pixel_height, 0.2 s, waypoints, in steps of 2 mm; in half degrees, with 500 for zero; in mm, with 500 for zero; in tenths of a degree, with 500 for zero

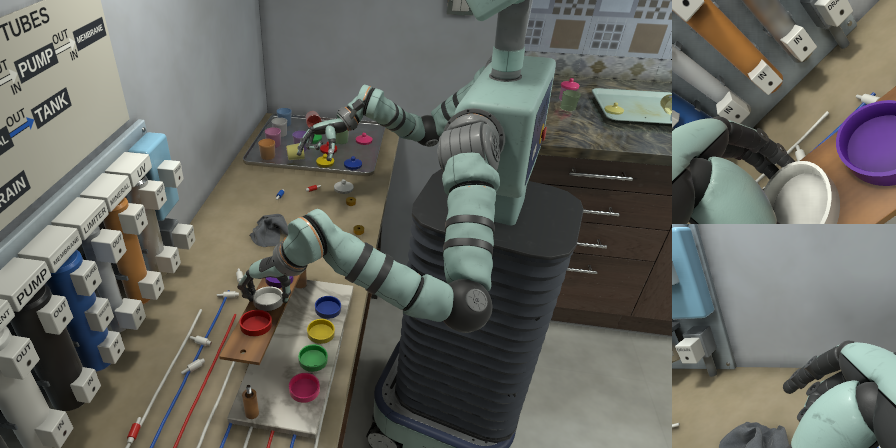R -55 666 1220, -27 62 -74, -94 0 35, 47, tips 13 -2 104, 13 80 105, 5 37 62. L -130 721 757, 0 100 6, 99 1 -16, 52, tips 13 -7 104, 20 -71 105, 5 -71 105. Base. Camera 1727, 0 59 81, 100 0 0

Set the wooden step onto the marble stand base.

R313153531500500500501t500500500i500501500m500500500 L269311497500499500484t504459488i498520497m500522494 B500500500
